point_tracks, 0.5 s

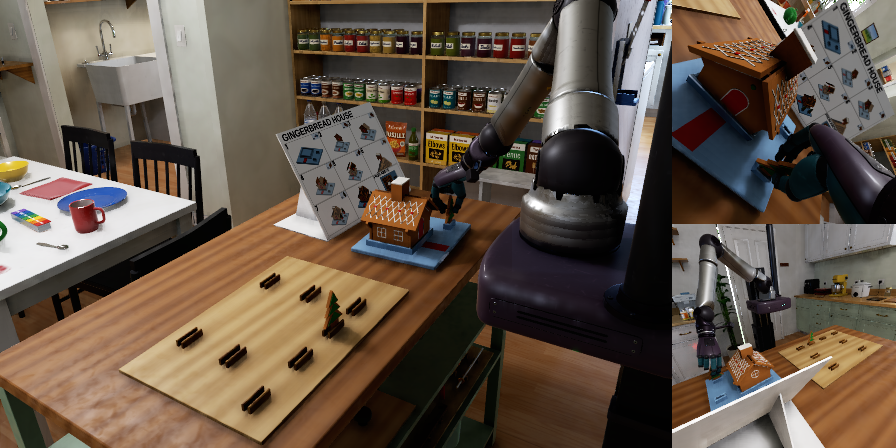R 290 -42 1418, 16 78 61, -88 -16 44, 15, tips 15 32 125, 23 62 126, 6 62 126, -10 40 66, -21 40 59. Base. Camera 629, -4 -91 -41
0: (446.5, 167.6, 1.345)
1: (454.9, 207.8, 1.410)
2: (441.7, 205.8, 1.426)
3: (0.015, 0.032, 0.125)
4: (0.023, 0.062, 0.126)
5: (0.006, 0.062, 0.126)
6: (-0.010, 0.040, 0.066)
7: (-0.021, 0.040, 0.059)
base: (0.000, 0.000, 0.000)

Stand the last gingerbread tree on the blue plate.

0: (445.7, 139.0, 1.301)
1: (457.9, 182.3, 1.363)
2: (437.5, 179.7, 1.386)
3: (0.015, 0.023, 0.125)
4: (0.023, 0.071, 0.126)
5: (0.006, 0.070, 0.126)
6: (-0.010, 0.041, 0.066)
